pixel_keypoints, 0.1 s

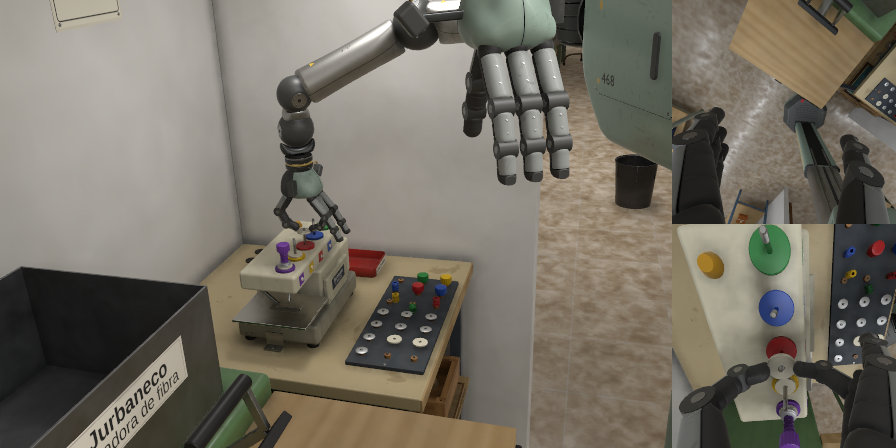R -68 15 1551, 7 92 37, 94 7 -34, 23, tips 0 -24 129, 23 88 140, 0 17 131, -23 88 140. L 151 -77 642, 7 92 37, -16 -36 92, 126, tips 0 76 145, 23 -74 147, 0 -74 147, -23 -74 147. Base. Camera 803, -7 -92 -37

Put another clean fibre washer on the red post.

R464442503463517501475518505t500503499i500500500m500495497r500500500 L665172500 B500500500
